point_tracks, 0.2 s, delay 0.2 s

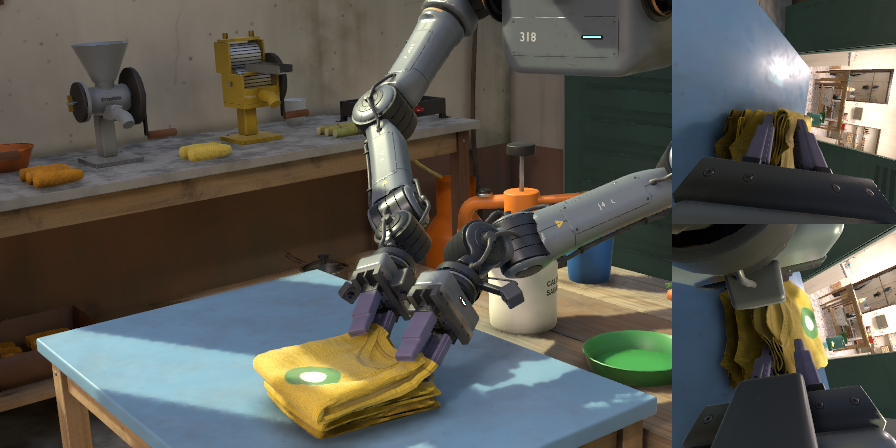R 43 156 1382, -29 63 -72, -51 -73 -44, 28. L 101 177 1283, -45 67 -59, -51 -74 -45, 29. Base. Camera 1337, -6 -97 -24
0: (387.5, 277.3, 1.468)
1: (374.5, 347.6, 1.393)
2: (357.0, 323.7, 1.371)
10: (449.7, 294.6, 1.354)
11: (405.2, 348.4, 1.272)
12: (423.0, 373.9, 1.294)
base: (0.000, 0.000, 0.000)

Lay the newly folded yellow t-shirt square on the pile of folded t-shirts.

0: (389.1, 275.9, 1.469)
1: (376.8, 347.2, 1.395)
2: (358.2, 321.9, 1.372)
10: (451.3, 292.9, 1.355)
11: (406.9, 346.5, 1.273)
12: (424.7, 372.0, 1.295)
